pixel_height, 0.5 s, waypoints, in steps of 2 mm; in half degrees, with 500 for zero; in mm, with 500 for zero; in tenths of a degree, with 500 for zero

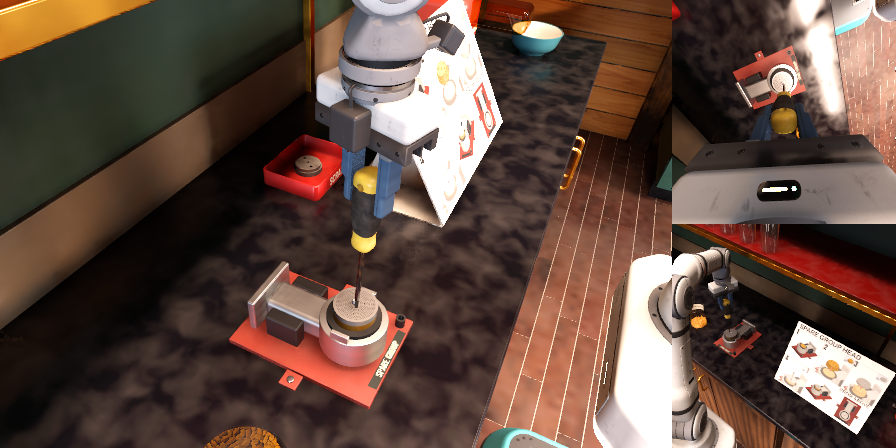R 41 322 424, 0 100 1, 72 1 -70, 31. Base. Camera 1506, 2 65 76, 100 -2 0

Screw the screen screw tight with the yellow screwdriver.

R366197590496634502469 B500500500
